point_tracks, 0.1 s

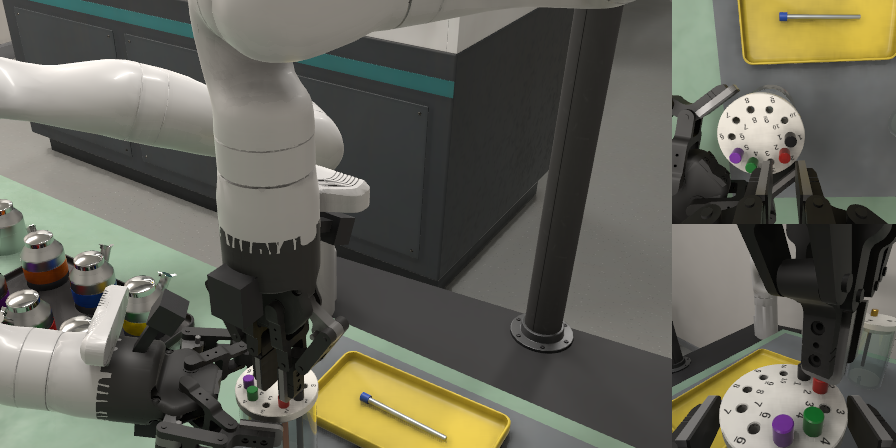R -59 157 682, 99 14 10, 1 51 -86, 85. L -49 121 629, 0 86 51, 81 30 -50, 17. Camera 1431, 0 -86 -51
0: (137.2, 379.5, 0.670)
1: (273.6, 356.9, 0.727)
2: (266.6, 439.2, 0.637)
10: (270.1, 246.5, 0.567)
11: (294.3, 375.5, 0.620)
12: (260.0, 358.2, 0.638)

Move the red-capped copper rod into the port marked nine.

0: (137.0, 379.3, 0.670)
1: (272.6, 367.3, 0.714)
2: (267.5, 425.9, 0.649)
10: (270.2, 246.4, 0.567)
11: (294.3, 375.5, 0.619)
12: (260.0, 358.2, 0.638)
